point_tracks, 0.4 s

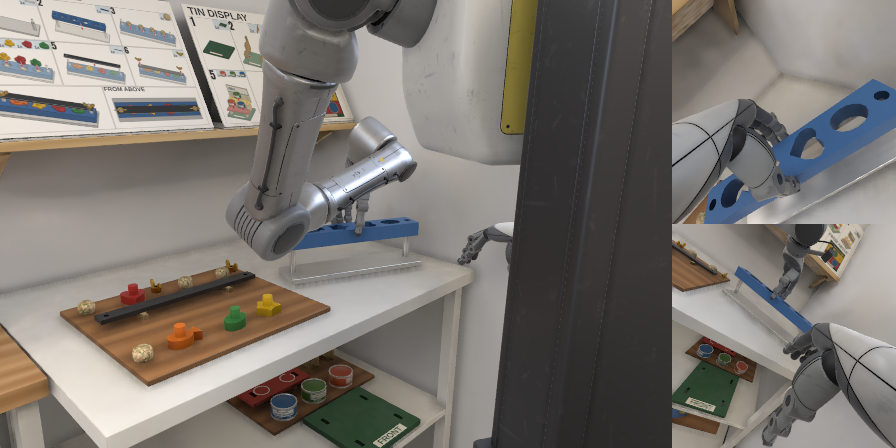R 297 102 1025, -22 84 50, -55 -53 65, 104, tips 9 -10 133, 25 112 135, 7 113 135, -11 113 131. L 37 4 1204, -1 97 25, 43 23 -87, 51, tips 13 -16 134, 25 -83 135, 6 -84 135, -11 -84 131. Base. Camera 415, 2 -97 -25
0: (510.7, 223.5, 0.965)
1: (511.5, 294.6, 0.985)
2: (464.5, 257.0, 1.065)
3: (0.009, -0.010, 0.133)
4: (0.025, 0.112, 0.135)
5: (0.007, 0.113, 0.135)
6: (-0.011, 0.113, 0.131)
10: (351.8, 173.0, 1.174)
11: (358.3, 228.6, 1.172)
12: (344.0, 221.5, 1.235)
13: (0.013, -0.016, 0.134)
14: (0.025, -0.083, 0.135)
15: (0.006, -0.084, 0.135)
16: (-0.011, -0.084, 0.131)
base: (0.000, 0.000, 0.000)

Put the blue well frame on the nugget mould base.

0: (510.6, 223.4, 0.965)
1: (511.5, 294.5, 0.985)
2: (464.5, 257.1, 1.065)
10: (351.9, 176.1, 1.176)
11: (356.9, 230.9, 1.181)
12: (345.6, 225.1, 1.230)
13: (0.016, -0.063, 0.118)
14: (0.023, -0.057, 0.128)
15: (0.006, -0.066, 0.130)
16: (-0.011, -0.078, 0.130)
